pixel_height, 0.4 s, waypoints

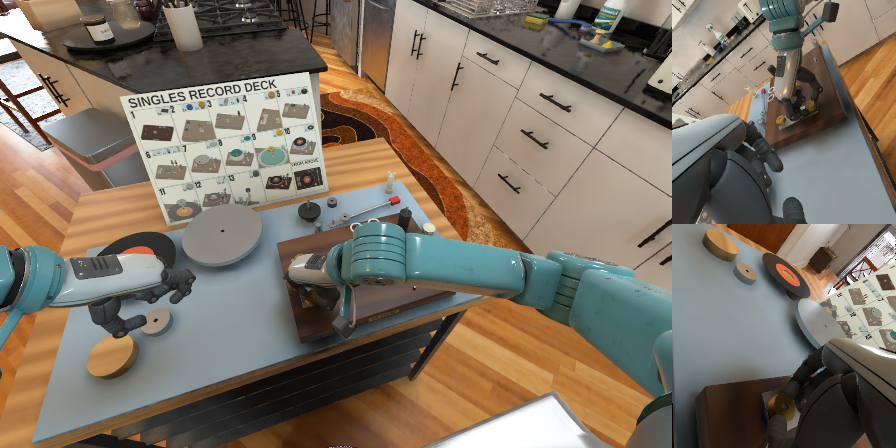R -43 500 259, 0 100 -1, -85 0 53, 10, tips 17 29 106, 18 64 108, 7 44 69. L -242 387 179, -1 100 0, -74 0 -68, 19, tips 17 -23 106, 17 -70 108, 6 -44 74. Base. Head -18 49. Camera 561, 0 75 66, 100 0 0

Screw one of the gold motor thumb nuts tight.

R311297060500429499507t500495500i500504500m500500500 L160311173500500500501t500500500i500500500m500500500 B500500500
